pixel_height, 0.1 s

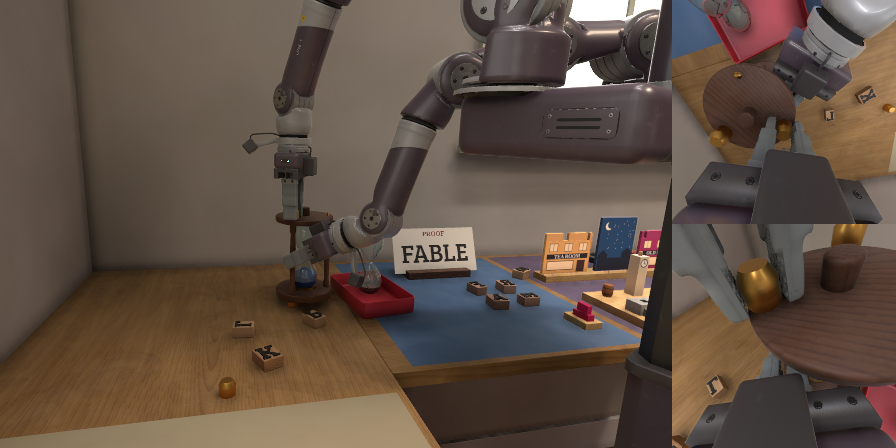R -82 260 858, -76 49 42, 49 0 87, 12. L -84 159 859, 0 100 0, -22 0 -98, 24. Base. Camera 365, 1 21 98, 100 -3 0

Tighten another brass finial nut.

R293259105499498499488 L292212205501514500494 B500500500
